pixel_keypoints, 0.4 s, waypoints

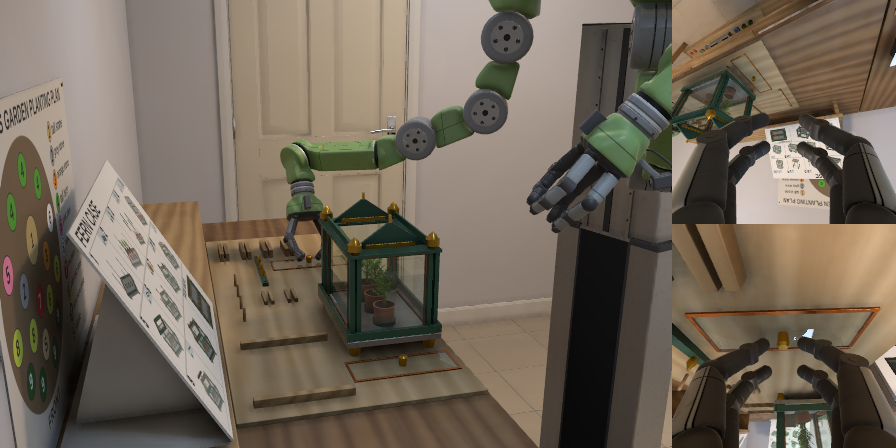R -64 73 1622, 13 96 -24, 97 -7 22, 30, tips 18 -23 147, 18 23 147, -18 23 147, -18 -23 147. L 285 -19 888, -63 71 32, -19 26 -95, 32, tips 19 24 146, 18 -24 146, -18 -24 146, -18 24 147. Base. Camera 550, -1 -96 -27

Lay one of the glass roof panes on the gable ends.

R468475500464545501482544500t500504500i500496500m500496500r500505500 L777378500712483502707471498t500501500i500500500m500500500r500500500 B500500500
